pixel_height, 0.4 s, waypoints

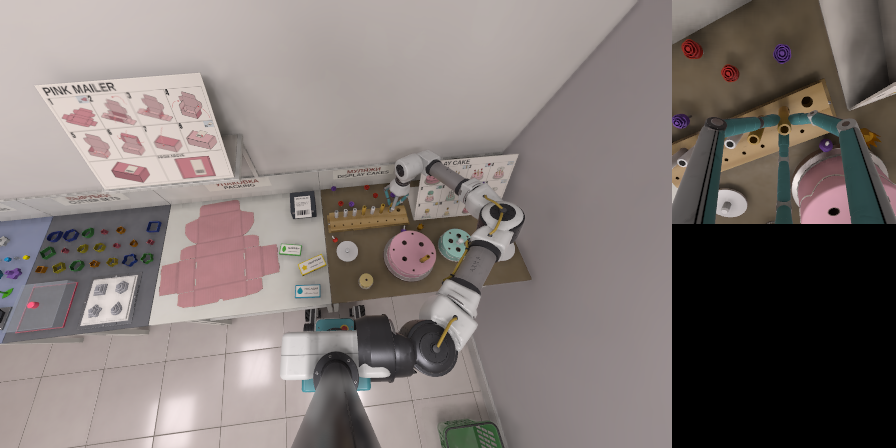R 260 1023 566, 0 100 0, 68 1 -73, 12, tips 0 -12 198, 11 7 198, -10 6 199. Base. Camera 1106, 0 91 42, 100 0 0

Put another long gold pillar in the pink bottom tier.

R394203134500500500488t500513496i482490492m519489491 B500500500
